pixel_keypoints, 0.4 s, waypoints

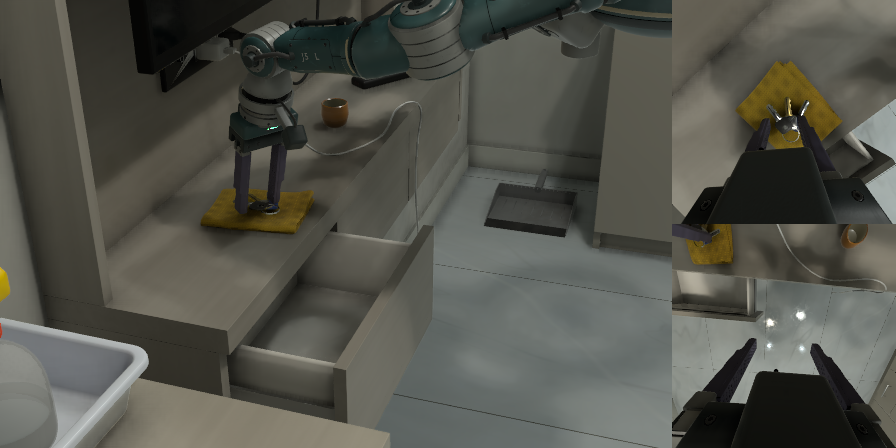R 140 -252 1369, 3 89 46, 36 -44 82, 80. L -107 -35 1334, -12 77 62, 82 -28 50, 40. Camera 762, -3 -89 -46

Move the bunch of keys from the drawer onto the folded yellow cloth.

R600119500 L427353500443453502399472499
